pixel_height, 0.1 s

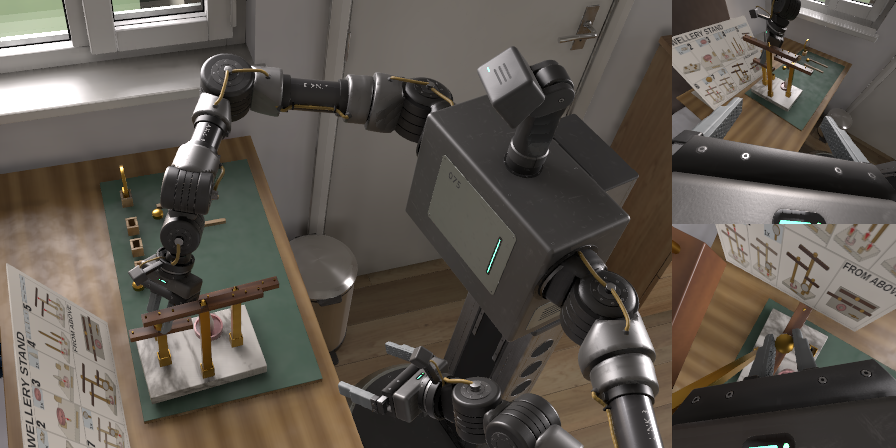R -217 1314 847, -22 90 -37, -87 -1 50, 25. L 160 1146 670, -69 46 56, 67 13 73, 110. Base. Camera 1503, 7 76 65, 100 -9 0

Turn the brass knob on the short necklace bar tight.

R158322189500500499515 L369368357 B500500500
